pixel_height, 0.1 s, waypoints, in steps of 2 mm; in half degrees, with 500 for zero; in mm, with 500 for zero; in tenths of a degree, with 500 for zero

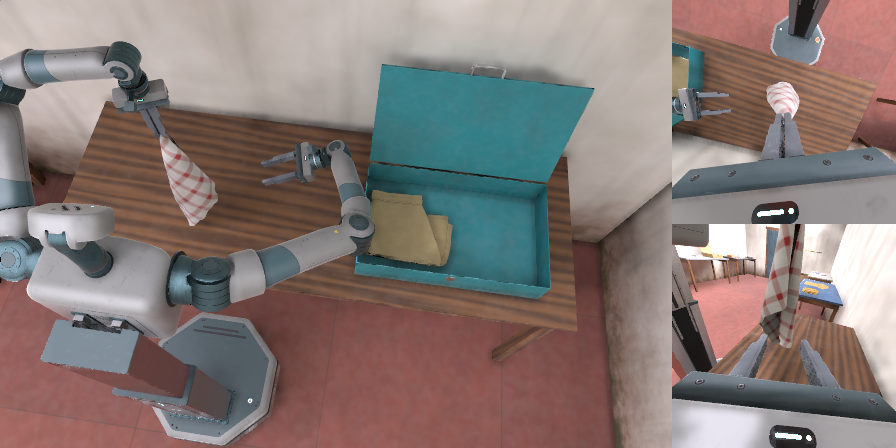R -225 1491 890, -94 32 -10, -10 0 99, 61. L -484 1179 837, 3 100 -5, -97 2 -25, 4. Base. Camera 2601, 1 91 42, 100 -1 0

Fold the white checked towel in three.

R266172553499498501500 L160132710504519502503 B500501500
